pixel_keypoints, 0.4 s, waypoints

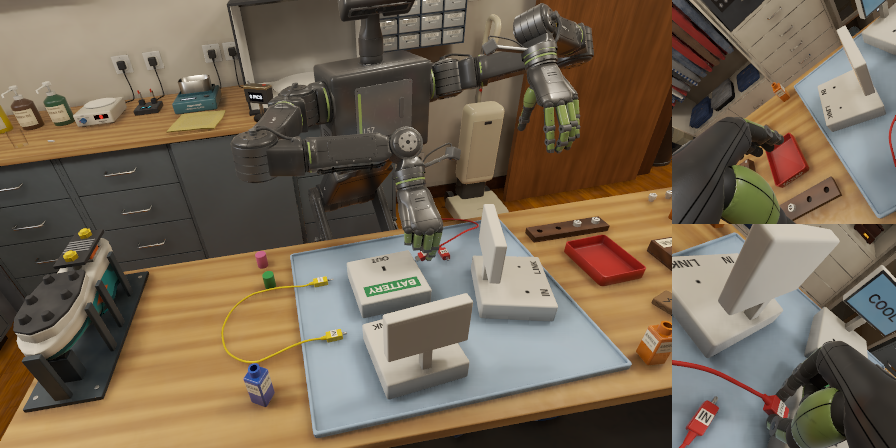R 188 56 851, 9 81 58, 21 55 -81, 5, tips 15 32 125, 16 60 126, 6 44 66, -10 42 58, -21 41 53. L 423 -185 856, 8 82 57, -17 -55 82, 96, tips 15 12 123, 21 -106 124, 4 -106 125, -13 -107 122, -28 -104 102. Base. Camera 612, -9 -82 -57

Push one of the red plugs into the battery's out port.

R583468499585533497589542503t501506499i501494499m500500502r500499501l500500500 L711280500 B499501500
